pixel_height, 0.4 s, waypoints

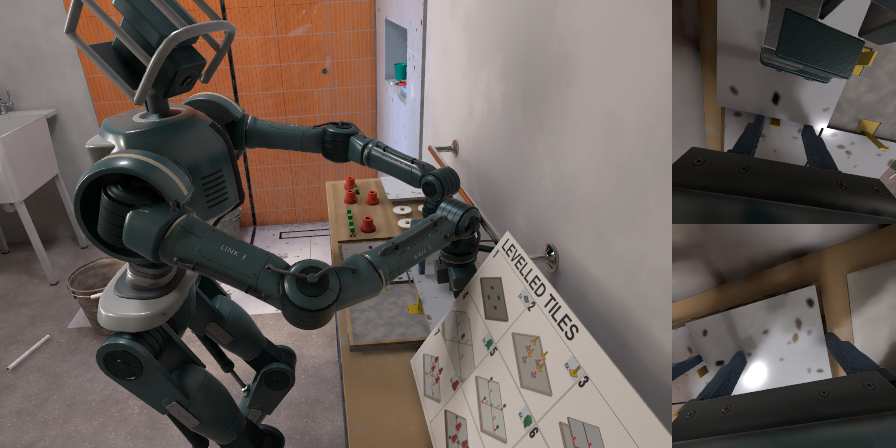R 219 588 757, 13 99 11, 2 11 -99, 110. L 193 590 892, 0 100 3, -100 1 -6, 52. Base. Camera 635, -2 46 89, 100 5 0

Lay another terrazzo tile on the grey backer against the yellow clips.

R455299048505499500500 L433271046496502500500 B500500500
